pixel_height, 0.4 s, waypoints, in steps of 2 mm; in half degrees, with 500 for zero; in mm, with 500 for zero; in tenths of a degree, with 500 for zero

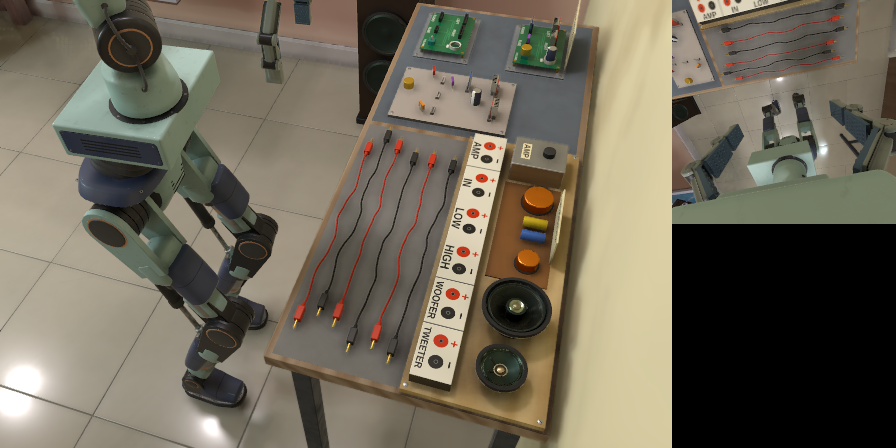R -97 584 823, 0 100 0, -24 0 -97, 138. Base. Camera 1801, -4 77 64, 100 5 0

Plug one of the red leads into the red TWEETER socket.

R289049609500500500500 B510491500
